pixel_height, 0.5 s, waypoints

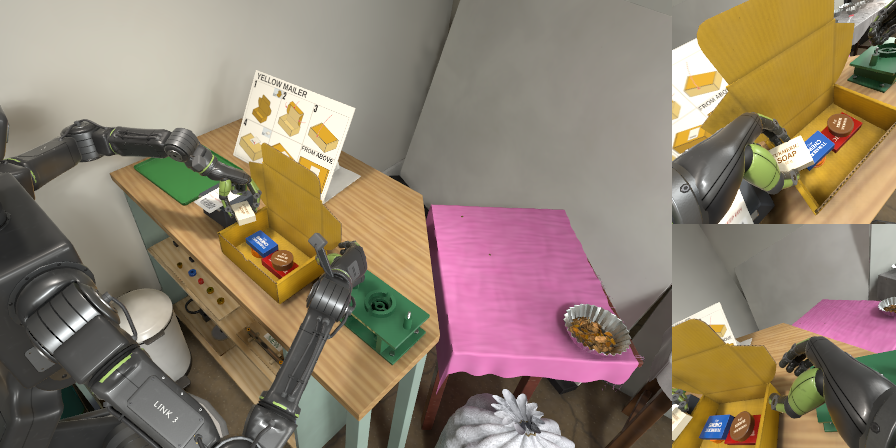R -8 714 706, -43 51 75, 87 1 49, 42, tips 15 18 124, 21 75 125, 4 75 125, -12 76 122, -28 78 109. L -244 760 910, 13 95 -28, -90 -1 -43, 41, tips 16 -18 124, 24 -74 125, 6 -74 126, -10 -43 56, -22 -42 51. Base. Camera 883, 0 67 75, 100 0 0

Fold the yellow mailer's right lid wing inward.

R344246158500500500501t500500500i500500500m500500500r500500500l500500500 L258221110500503499485t501485498i500507499m500507498r500500500l500500500 B500500500
